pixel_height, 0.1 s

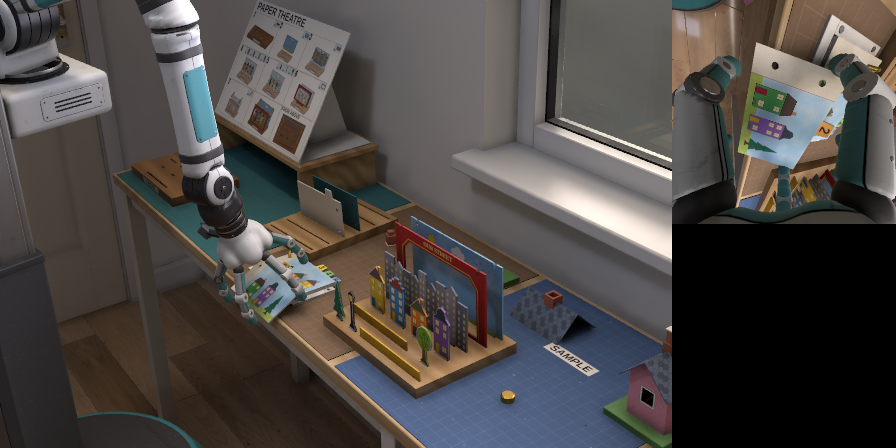R -175 902 1559, 32 93 21, 95 -30 -10, 150, tips 0 -83 147, 80 -26 146, 48 67 147, -49 68 146, -79 -25 146. Base. Camera 929, -2 45 89, 100 5 0

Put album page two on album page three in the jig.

R268280036492500511485t500500500i480512504m500500500r518484504l500500500 B500500500
